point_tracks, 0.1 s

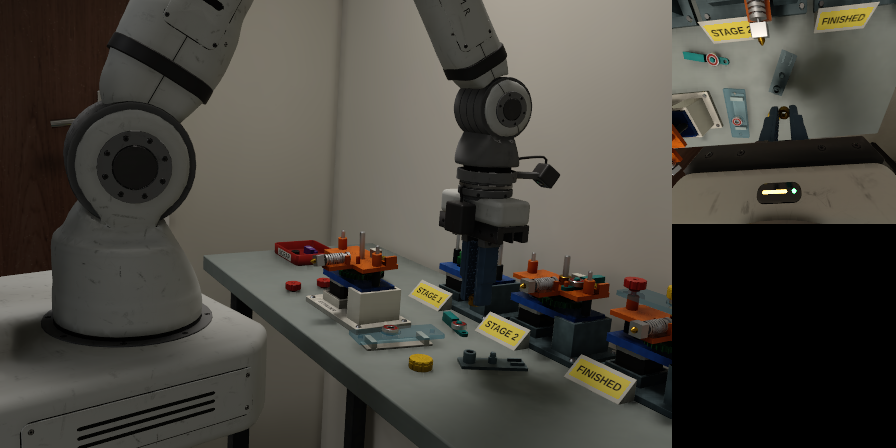R 171 84 878, -5 98 19, 47 19 -86, 14. Base. Camera 349, 5 -98 -20
0: (483.7, 194.5, 0.856)
1: (466.3, 288.0, 0.893)
2: (484.2, 295.7, 0.863)
base: (0.000, 0.000, 0.000)

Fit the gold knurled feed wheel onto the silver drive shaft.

0: (451.6, 172.6, 0.897)
1: (439.3, 263.8, 0.929)
2: (448.5, 267.7, 0.912)
